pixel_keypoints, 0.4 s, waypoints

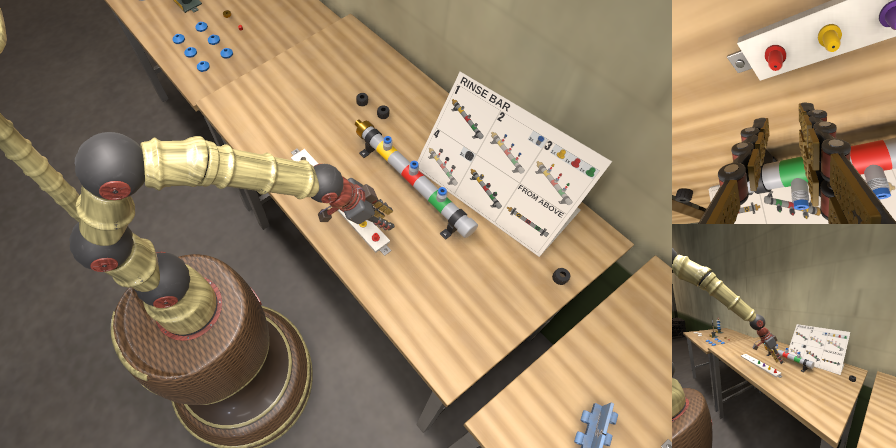R 125 -14 1278, 54 26 80, -31 -82 48, 28. Base. Camera 1208, -7 -48 -87

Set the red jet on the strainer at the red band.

R511490521539520519532497519 B500500500
